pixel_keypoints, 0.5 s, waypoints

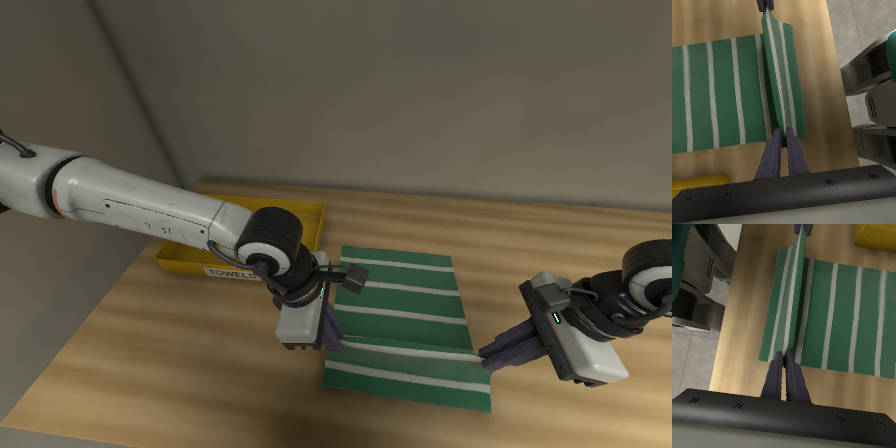R 260 225 440, -28 67 69, 11 -69 71, 7. L -2 203 462, 27 71 65, -12 69 -71, 10. Base. Head 6 45. Camera 1371, 0 -71 -70

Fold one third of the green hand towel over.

R687641646640693620635666622 L482607639500664624501645612 B500500500
